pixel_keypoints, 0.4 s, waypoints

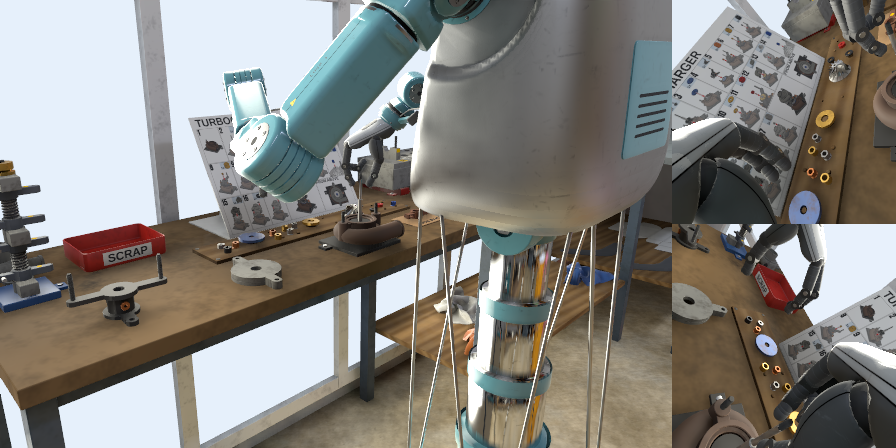R 54 -94 1187, -3 96 28, -99 -6 11, 11, tips 15 29 124, 15 66 125, 6 44 79. L -142 -79 1105, 0 96 29, 0 29 -96, 74, tips 15 -3 125, 24 -91 126, 6 -92 125. Base. Camera 406, 0 -95 -30

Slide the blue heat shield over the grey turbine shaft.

R534321506537405507526403506t500501500i500499500m501499497 L413397571413490569417471568t500501500i500499500m500500500 B500500500
